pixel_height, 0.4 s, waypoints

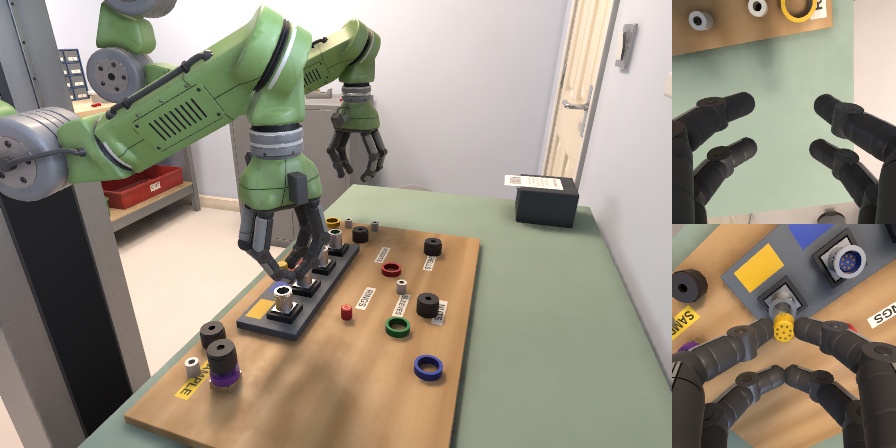R -68 267 470, 0 100 0, 83 0 55, 10, tips 18 -13 146, 18 14 146, -18 7 143, -18 -7 143. L 38 267 884, 0 100 0, -85 0 53, 40, tips 18 28 147, 18 -28 147, -18 -28 146, -18 28 147. Base. Camera 374, -1 40 91, 100 2 0

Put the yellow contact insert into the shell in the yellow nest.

R286276093500500500490t500508497i500487495m500498499r500502499 L355171107500500500501t500500500i500499500m500500500r500500499 B500500500
